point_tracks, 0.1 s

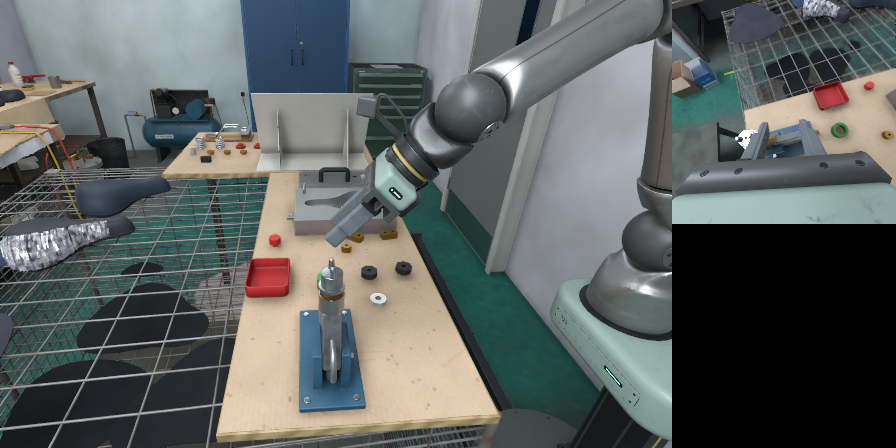R 3 5 514, -68 61 40, 11 -45 88, 43. Base. Camera 494, 2 -87 -49
0: (401.4, 168.8, 0.466)
1: (334.4, 237.5, 0.486)
2: (339.2, 216.7, 0.542)
base: (0.000, 0.000, 0.000)

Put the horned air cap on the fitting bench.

0: (418.4, 187.4, 0.432)
1: (341.2, 257.3, 0.446)
2: (342.3, 231.5, 0.501)
